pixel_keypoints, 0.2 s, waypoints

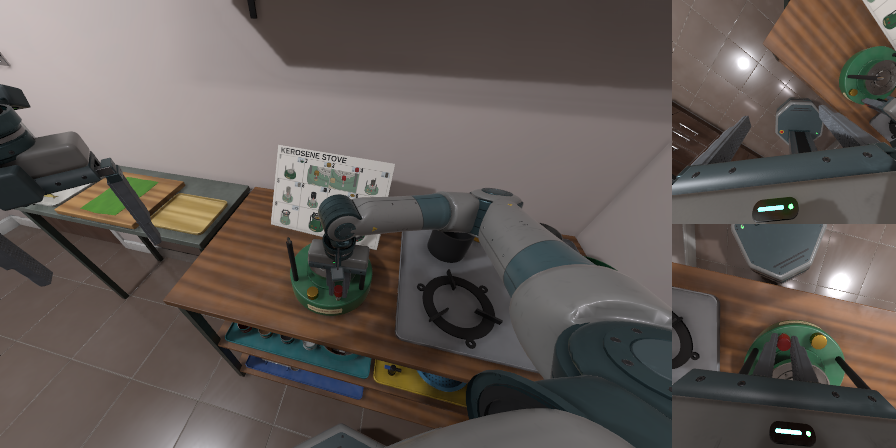R 7 174 655, 0 72 70, -98 -13 13, 23. L -351 44 374, 0 72 70, 84 -38 39, 128. Base. Camera 689, 0 -72 -70

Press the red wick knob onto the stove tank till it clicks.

R502559509505601510497599505 L199444500321514499202575502 B500500500
